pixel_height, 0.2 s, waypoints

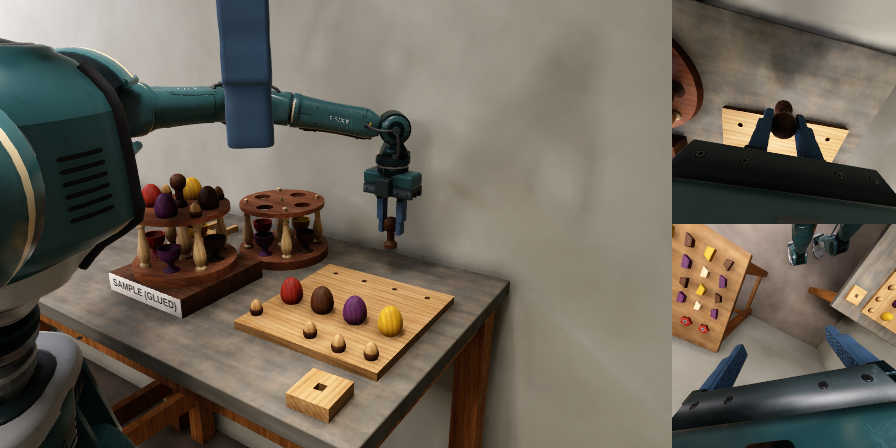R -47 37 308, 0 100 0, -13 0 99, 110. L 113 381 1072, 0 100 1, 82 0 -58, 30. Base. Camera 492, 0 33 94, 100 1 0

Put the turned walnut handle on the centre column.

R251103456 L376213135500481501492
